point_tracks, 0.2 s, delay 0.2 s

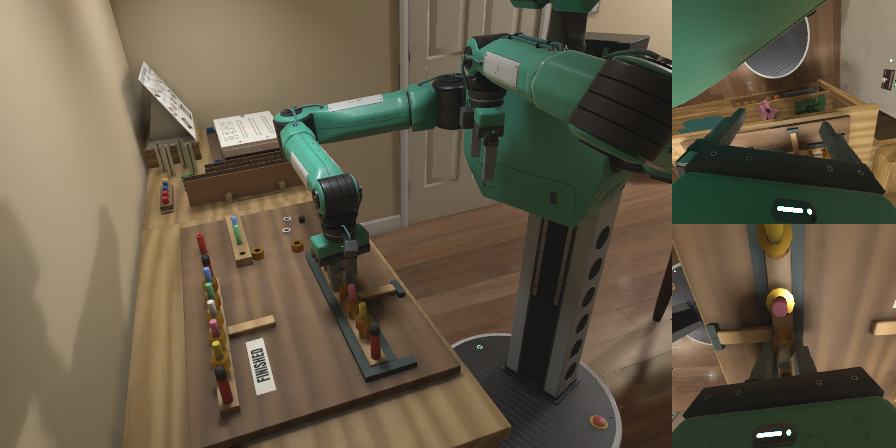R 15 124 981, 7 86 50, -91 26 -32, 30. L 295 -125 945, 8 86 50, -5 51 -86, 110. Base. Camera 678, -8 -86 -50
0: (338.4, 233.3, 0.920)
1: (353.0, 278.1, 0.989)
2: (331.4, 285.4, 0.973)
10: (484.9, 102.8, 0.885)
11: (487.6, 174.7, 0.889)
12: (473.8, 149.4, 1.001)
base: (0.000, 0.000, 0.000)

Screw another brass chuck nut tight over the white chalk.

0: (338.5, 233.3, 0.920)
1: (350.6, 284.9, 0.969)
2: (334.1, 279.7, 0.989)
10: (484.9, 103.0, 0.884)
11: (487.5, 175.0, 0.889)
12: (473.8, 149.6, 1.001)
